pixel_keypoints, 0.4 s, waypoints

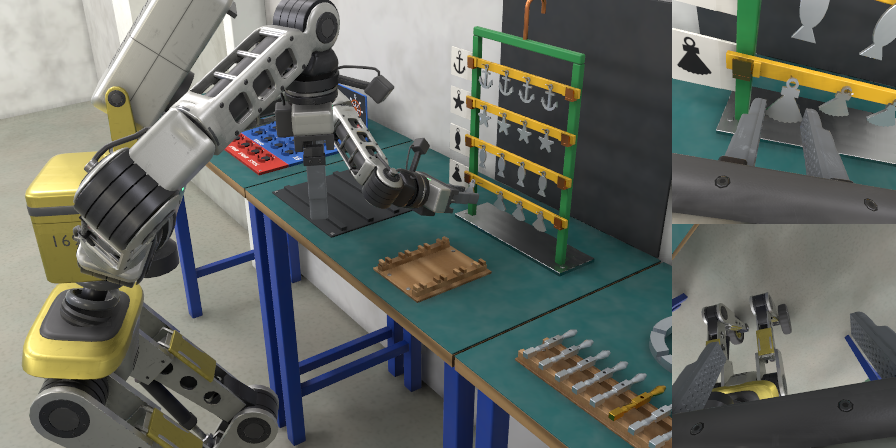R -23 -46 979, 5 88 46, 4 46 -89, 110. L 256 -58 1520, 82 4 57, 52 37 -77, 32. Base. Camera 1530, -5 -89 -46

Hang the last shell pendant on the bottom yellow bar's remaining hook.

R475311500 L588455508641462508626451505 B500500500
